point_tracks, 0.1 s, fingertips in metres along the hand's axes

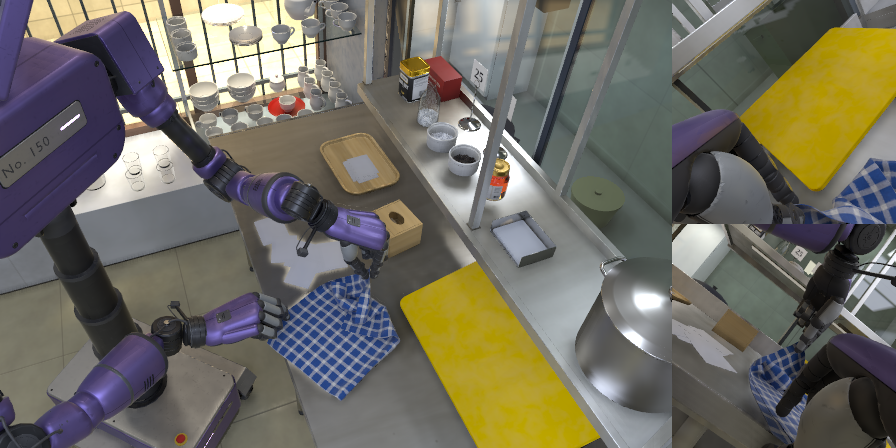R -184 305 1731, 60 37 71, 72 -63 -28, 24, tips 27 46 218, 29 117 219, 9 76 130, -17 71 115, -37 68 104. L 104 143 1687, 17 68 72, -99 12 12, 0, tips 27 -65 219, 29 -88 219, 11 -79 110, -18 -75 98, -39 -73 89. Camera 1476, -1 -69 -73
0: (247.1, 312.3, 1.646)
1: (270.0, 326.7, 1.737)
2: (280.0, 318.4, 1.724)
3 thumb: (0.027, 0.046, 0.218)
4 index: (0.029, 0.117, 0.219)
5 middle: (0.009, 0.076, 0.130)
6 ring: (-0.017, 0.071, 0.115)
7 little: (-0.037, 0.068, 0.104)
10: (364.6, 244.8, 1.601)
11: (366.5, 271.3, 1.689)
12: (373.2, 270.5, 1.686)
13 thumb: (0.027, -0.065, 0.219)
14 index: (0.029, -0.088, 0.219)
15 middle: (0.011, -0.079, 0.110)
16 ring: (-0.018, -0.075, 0.098)
17 little: (-0.039, -0.073, 0.089)

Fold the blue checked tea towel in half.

0: (246.4, 312.3, 1.645)
1: (270.1, 326.1, 1.735)
2: (278.5, 318.9, 1.724)
3 thumb: (0.027, 0.051, 0.217)
4 index: (0.030, 0.112, 0.218)
5 middle: (0.008, 0.075, 0.124)
6 ring: (-0.017, 0.071, 0.110)
7 little: (-0.036, 0.068, 0.099)
10: (364.7, 244.8, 1.601)
11: (366.6, 271.2, 1.689)
12: (373.3, 270.5, 1.686)
13 thumb: (0.027, -0.081, 0.214)
14 index: (0.031, -0.076, 0.215)
17 little: (-0.038, -0.073, 0.089)
